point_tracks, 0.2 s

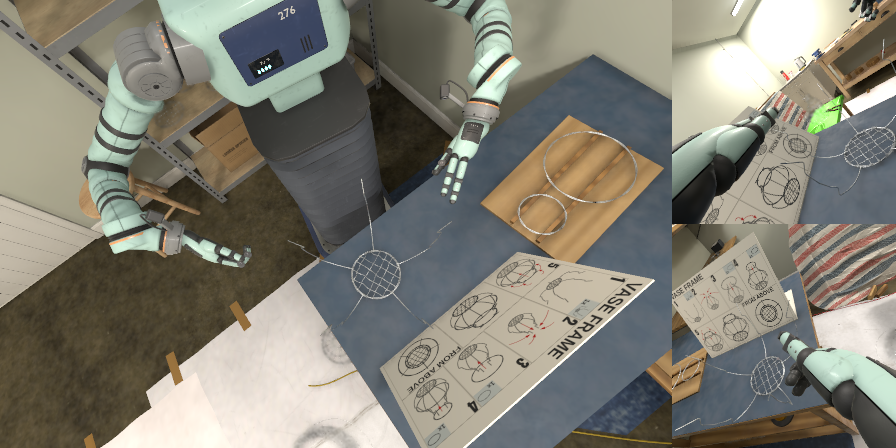R -189 18 682, 81 -46 36, 45 88 13, 0, tips 54 80 67, 19 68 88, 4 71 93. L 240 -99 692, -2 65 76, 35 -71 61, 25, tips 47 -87 62, 22 -121 81, 3 -130 84. Base. Camera 1652, -20 -35 -92
0: (185.7, 261.7, 0.639)
1: (240.3, 227.7, 0.681)
2: (245.1, 236.3, 0.683)
3: (0.054, 0.080, 0.067)
4: (0.019, 0.068, 0.088)
5: (0.004, 0.071, 0.093)
10: (470.0, 124.4, 0.600)
11: (452.3, 168.4, 0.706)
12: (449.3, 181.9, 0.678)
13: (0.047, -0.087, 0.062)
14: (0.022, -0.121, 0.081)
15: (0.003, -0.130, 0.084)
base: (0.000, 0.000, 0.000)

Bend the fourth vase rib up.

0: (192.6, 258.2, 0.647)
1: (246.1, 224.7, 0.689)
2: (250.8, 233.2, 0.691)
10: (449.1, 141.8, 0.634)
11: (435.3, 181.4, 0.739)
12: (431.8, 194.7, 0.712)
15: (0.003, -0.131, 0.084)
